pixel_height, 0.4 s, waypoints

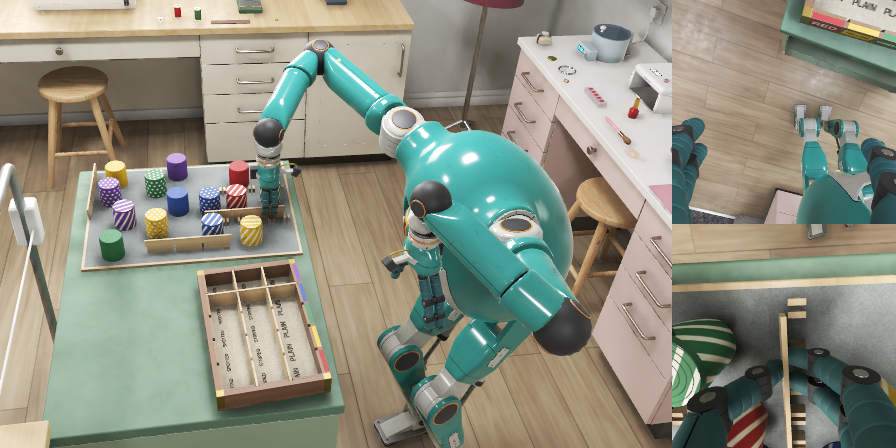R -111 1194 1533, -1 100 4, 19 4 -98, 0, tips 0 -7 145, 12 8 146, -12 8 146. L 208 995 1014, 0 100 1, -43 -1 90, 126, tips 0 75 145, 12 -74 147, -12 -74 147. Base. Camera 1242, 4 63 78, 100 -6 0

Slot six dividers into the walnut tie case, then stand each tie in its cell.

R267197078499499501500t500528481i500478488m500478488 L413296247499500500500 B500500500
